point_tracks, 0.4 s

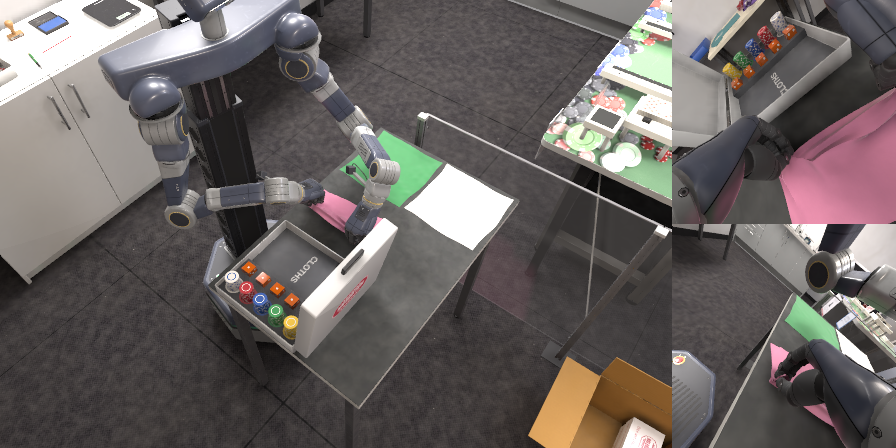R -82 -64 1629, 8 53 84, 64 -67 36, 0, tips 16 47 121, 23 57 125, 7 56 125, -10 43 56, -22 42 51. L 66 37 1549, 9 54 84, 65 -67 37, 0, tips 17 -52 120, 24 -56 125, 4 -53 124, -10 -43 56, -22 -42 51. Base. Camera 1284, -2 -60 -80
0: (304.1, 179.9, 1.528)
1: (307.0, 204.8, 1.626)
2: (311.2, 200.6, 1.633)
3: (0.016, 0.047, 0.121)
4: (0.023, 0.057, 0.125)
5: (0.007, 0.056, 0.125)
6: (-0.010, 0.043, 0.056)
7: (-0.022, 0.042, 0.051)
10: (354.8, 213.2, 1.449)
11: (359.0, 233.1, 1.553)
12: (354.8, 237.6, 1.546)
13: (0.017, -0.052, 0.120)
14: (0.024, -0.056, 0.125)
15: (0.004, -0.053, 0.124)
16: (-0.010, -0.043, 0.056)
17: (-0.022, -0.042, 0.051)
base: (0.000, 0.000, 0.000)

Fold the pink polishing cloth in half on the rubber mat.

0: (303.4, 180.2, 1.528)
1: (306.0, 205.6, 1.625)
2: (310.3, 201.5, 1.632)
3: (0.017, 0.052, 0.119)
4: (0.022, 0.051, 0.123)
5: (0.006, 0.051, 0.123)
6: (-0.010, 0.042, 0.058)
7: (-0.021, 0.041, 0.051)
10: (354.5, 213.6, 1.447)
11: (358.5, 233.7, 1.552)
12: (354.3, 238.2, 1.544)
13: (0.015, -0.037, 0.124)
14: (0.024, -0.058, 0.125)
15: (0.006, -0.058, 0.125)
16: (-0.010, -0.041, 0.063)
17: (-0.021, -0.039, 0.057)
